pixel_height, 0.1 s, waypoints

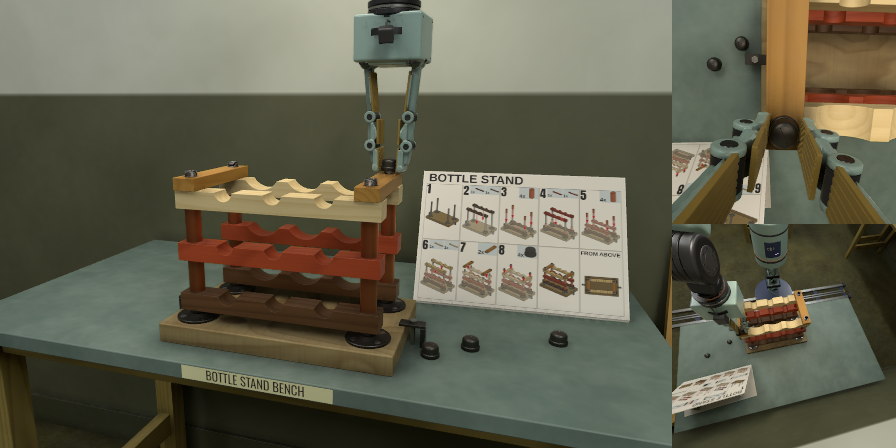R 98 92 927, 0 100 0, -92 0 39, 31. Base. Camera 412, 0 23 97, 100 0 0

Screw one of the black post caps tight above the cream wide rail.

R389157320500498500508 B500500500
